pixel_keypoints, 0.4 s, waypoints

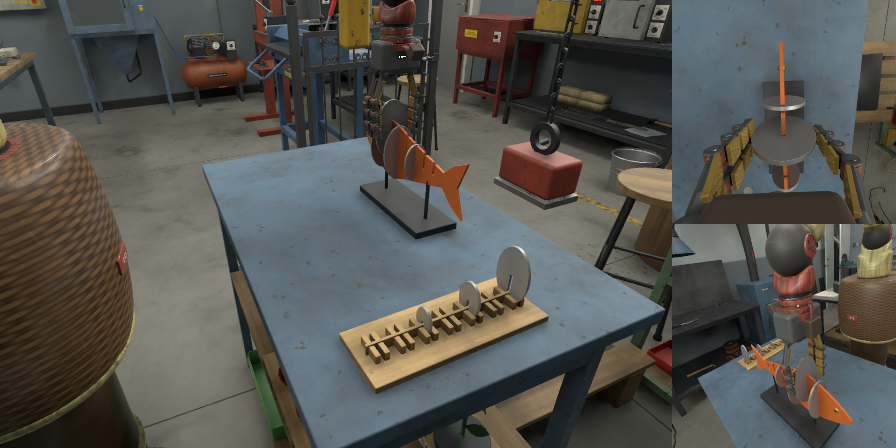R 126 -214 940, 3 87 49, 92 -22 33, 80. Base. Camera 459, -3 -87 -50

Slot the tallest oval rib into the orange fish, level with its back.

R557300523538386524571377519 B500500500
